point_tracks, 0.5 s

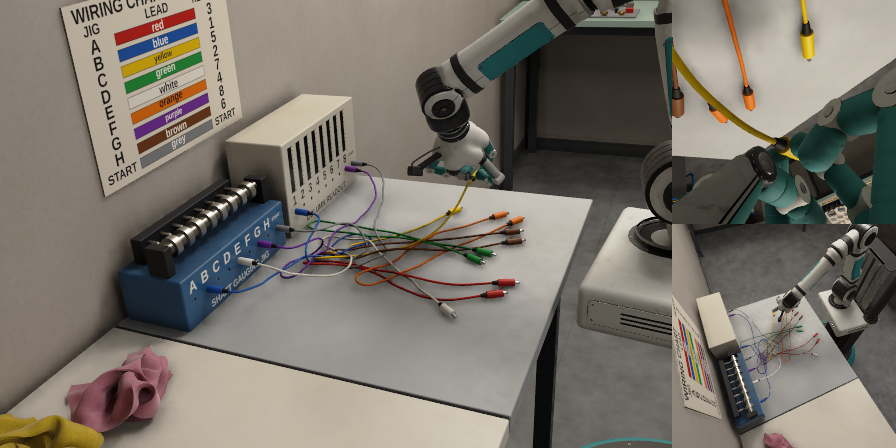R 269 -91 1446, 38 52 77, 41 -84 37, 19, tips 0 28 100, 26 -8 108, 11 5 141, -11 5 140, -26 -9 108. Camera 666, -8 -90 -43
0: (457.1, 139.1, 1.354)
1: (468.9, 184.4, 1.439)
2: (475.7, 168.4, 1.453)
3: (0.000, 0.028, 0.100)
4: (0.026, -0.008, 0.108)
5: (0.011, 0.005, 0.141)
6: (-0.011, 0.005, 0.140)
7: (-0.026, -0.009, 0.108)

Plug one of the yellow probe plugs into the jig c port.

0: (425.4, 140.0, 1.276)
1: (429.1, 184.3, 1.371)
2: (429.5, 173.7, 1.383)
5: (-0.007, 0.002, 0.132)
6: (0.007, 0.002, 0.131)
7: (-0.026, -0.009, 0.109)
